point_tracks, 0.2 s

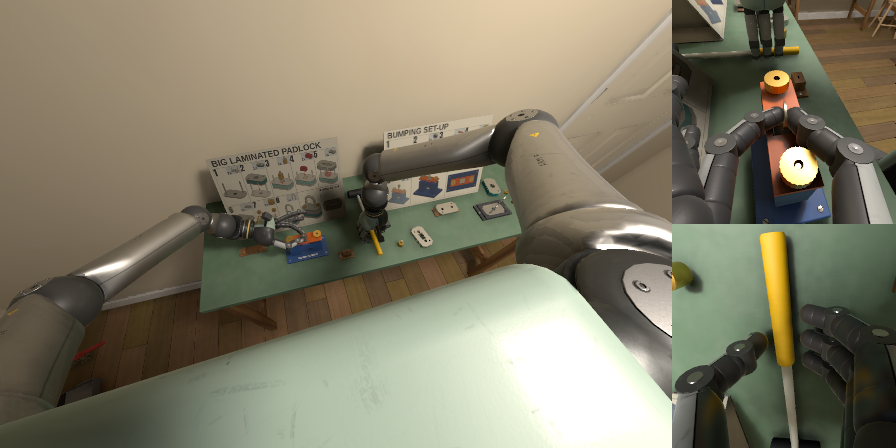R 137 35 822, 12 51 85, -96 26 -2, 27, tips 0 -23 145, 23 22 146, 0 22 147, -23 22 147. L -116 40 732, 94 15 31, 2 87 -49, 0, tips 0 9 145, 23 -82 143, 0 -6 147, -23 -82 143. Base. Head -16 58. Camera 1600, 0 -52 -85
0: (372.9, 214.7, 0.720)
1: (378.4, 230.8, 0.822)
2: (366.1, 234.2, 0.821)
3: (0.000, -0.023, 0.145)
4: (0.023, 0.022, 0.146)
5: (0.000, 0.022, 0.147)
6: (-0.023, 0.022, 0.147)
10: (261.4, 230.3, 0.695)
11: (299.5, 238.1, 0.727)
12: (299.8, 232.6, 0.737)
13: (0.000, 0.009, 0.145)
14: (0.023, -0.082, 0.143)
15: (0.000, -0.006, 0.147)
16: (-0.023, -0.082, 0.143)
base: (0.000, 0.000, 0.000)
head: (-0.286, 1.021)

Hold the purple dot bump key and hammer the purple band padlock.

0: (376.2, 215.6, 0.719)
1: (378.6, 231.2, 0.825)
2: (366.4, 234.2, 0.821)
5: (0.000, 0.021, 0.147)
10: (261.3, 230.2, 0.695)
11: (299.4, 238.0, 0.728)
12: (299.7, 232.5, 0.737)
13: (0.000, 0.002, 0.142)
15: (0.000, 0.000, 0.144)
head: (-0.284, 1.019)
